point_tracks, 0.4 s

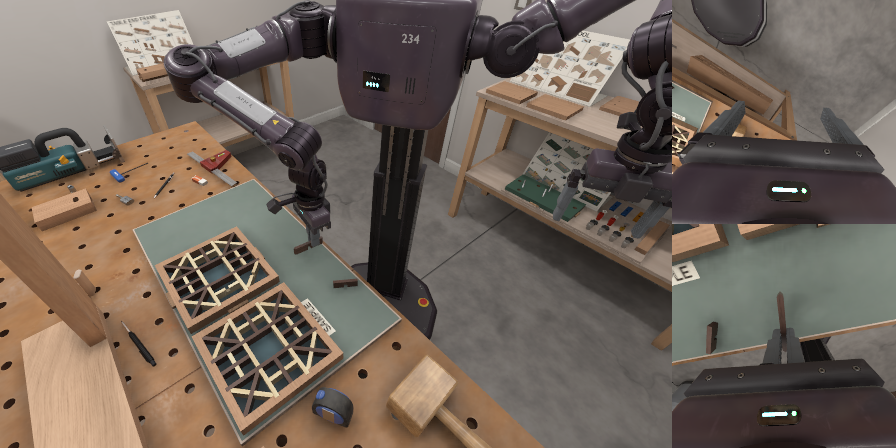R -58 40 892, 2 74 68, -51 -58 64, 7. L 451 -6 597, 2 73 68, 92 25 -29, 110. Base. Camera 702, -2 -73 -68
0: (309.3, 202.4, 0.811)
1: (315.1, 241.7, 0.884)
2: (310.2, 235.4, 0.901)
10: (636.8, 160.4, 0.515)
11: (641.2, 229.3, 0.579)
12: (554.9, 210.8, 0.616)
base: (0.000, 0.000, 0.000)

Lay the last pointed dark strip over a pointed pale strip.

0: (284.3, 210.0, 0.780)
1: (290.7, 249.5, 0.854)
2: (289.3, 243.9, 0.868)
10: (636.5, 160.4, 0.515)
11: (641.1, 229.3, 0.578)
12: (554.7, 210.9, 0.616)
